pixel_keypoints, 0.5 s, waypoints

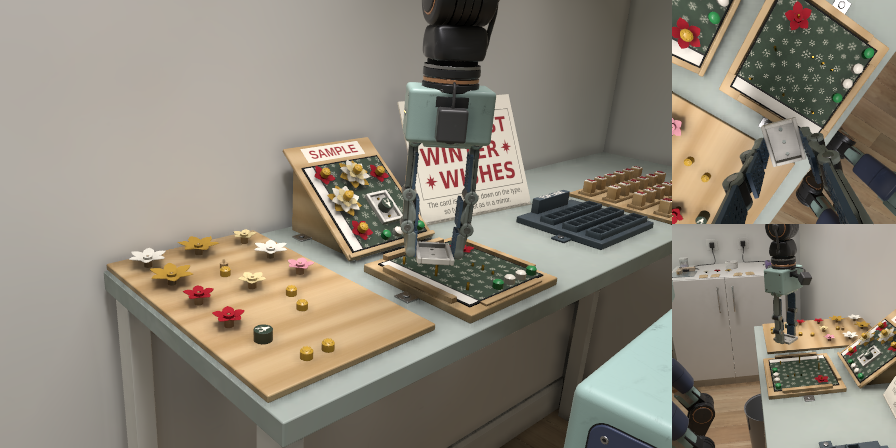R 120 17 785, -4 94 33, 100 5 -2, 43. Base. Camera 363, 4 -94 -34

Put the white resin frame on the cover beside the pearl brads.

R655384594627520572660511608 B500500500
